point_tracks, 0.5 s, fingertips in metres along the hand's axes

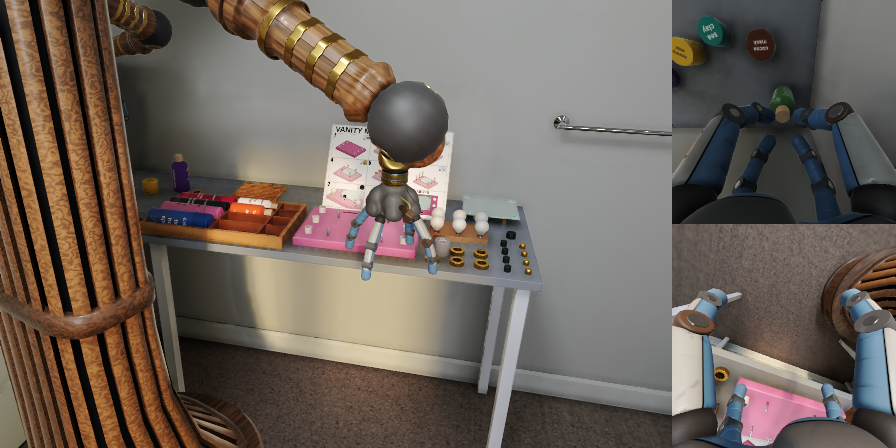R 127 73 1227, -2 92 40, -84 -23 50, 195, tips 0 -110 179, 109 0 179, 0 109 179, -109 0 179. L -842 -338 1917, -2 92 40, -85 20 -49, 43, tips 0 31 179, 31 0 179, 0 -31 179, -31 0 179. Base. Camera 653, 2 -92 -40
0: (391.6, 206.5, 1.179)
1: (430.8, 266.1, 1.173)
2: (349.8, 242.3, 1.280)
3 thumb: (0.000, -0.110, 0.179)
4 index: (0.109, 0.000, 0.179)
5 middle: (0.000, 0.109, 0.179)
6 ring: (-0.109, 0.000, 0.179)
10: (102.1, 98.9, 1.869)
11: (98.2, 132.7, 1.902)
12: (116.3, 130.8, 1.933)
13 thumb: (0.000, 0.031, 0.179)
14 index: (0.031, 0.000, 0.179)
15 middle: (0.000, -0.031, 0.179)
16 ring: (-0.031, 0.000, 0.179)
base: (0.000, 0.000, 0.000)

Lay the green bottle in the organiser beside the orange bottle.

0: (391.6, 206.5, 1.179)
1: (430.7, 266.1, 1.173)
2: (349.7, 242.2, 1.280)
10: (103.5, 103.8, 1.875)
11: (99.6, 137.4, 1.907)
12: (117.6, 135.4, 1.938)
13 thumb: (0.000, 0.032, 0.179)
